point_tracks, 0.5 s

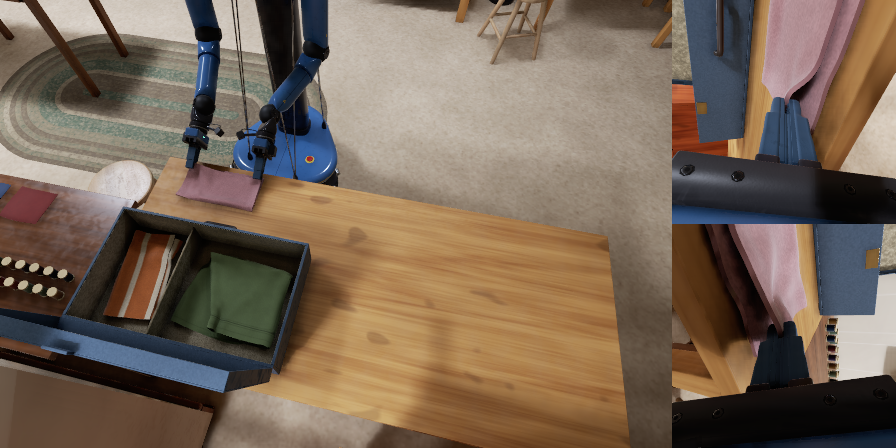R -518 -210 1423, -18 98 -9, -10 -11 -99, 3. L -274 -168 1396, -18 98 -9, 9 11 99, 3. Base. Camera 1170, -1 -48 -88
0: (197.0, 132.0, 1.435)
1: (191.3, 165.0, 1.434)
2: (188.4, 163.4, 1.412)
10: (263.4, 142.1, 1.407)
11: (257.6, 175.8, 1.407)
12: (255.8, 174.3, 1.385)
base: (0.000, 0.000, 0.000)

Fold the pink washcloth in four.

0: (198.6, 132.2, 1.445)
1: (192.4, 164.8, 1.442)
2: (190.0, 163.3, 1.422)
10: (264.4, 142.3, 1.418)
11: (258.4, 175.6, 1.414)
12: (256.8, 174.2, 1.394)
